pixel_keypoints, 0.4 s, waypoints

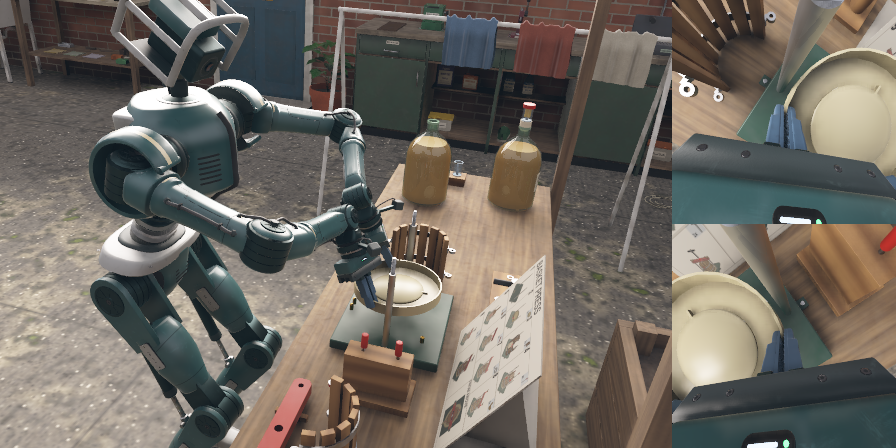R 83 183 1367, 33 93 16, -64 34 -69, 4. L 143 98 1533, 44 78 44, 7 46 -88, 3. Base. Camera 913, 5 -88 -46

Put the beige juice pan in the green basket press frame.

R518569514538635512533640516 L534524514555578514553573509 B500500500
